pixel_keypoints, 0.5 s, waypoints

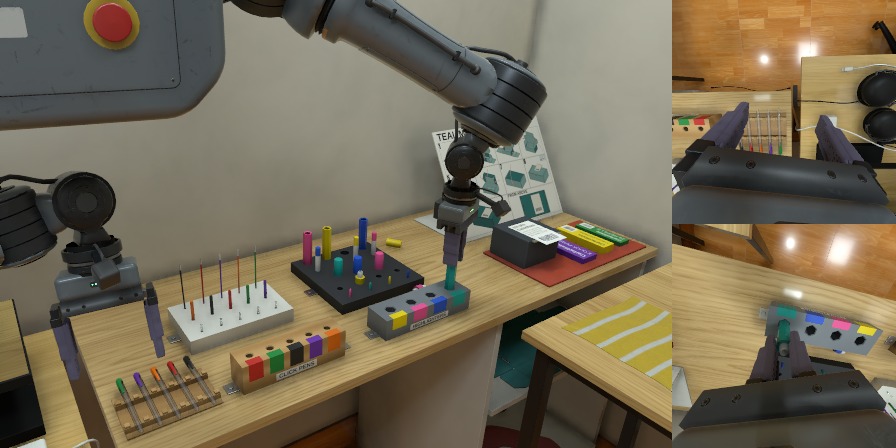R 237 66 1119, -2 92 40, -55 32 -77, 19. L -285 172 719, 13 97 22, -93 19 -32, 94. Base. Camera 624, 2 -91 -40

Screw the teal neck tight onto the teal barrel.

R622465500623548485608547515 L262565500 B500500500
